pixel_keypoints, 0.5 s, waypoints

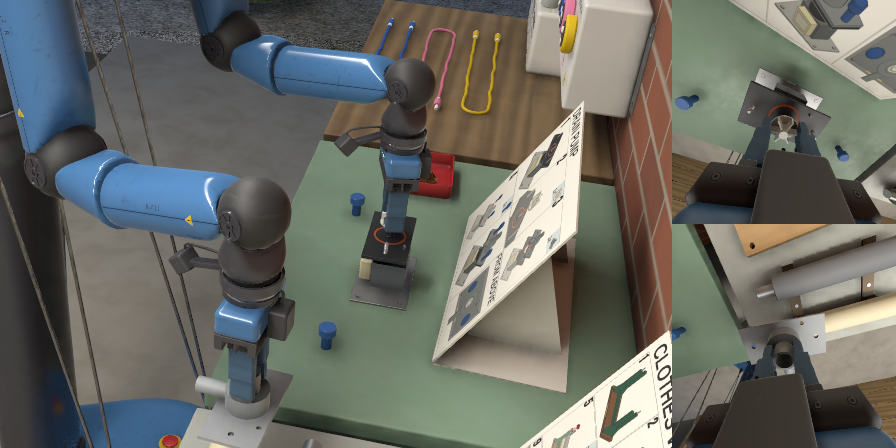R -100 176 1065, -8 84 54, -28 50 -82, 27. L 88 -12 1446, -7 84 53, 7 54 -84, 36. Base. Camera 1717, 8 -84 -53

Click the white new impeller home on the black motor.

R415602500415718490409735511 L563392502554498513553487492 B500500500
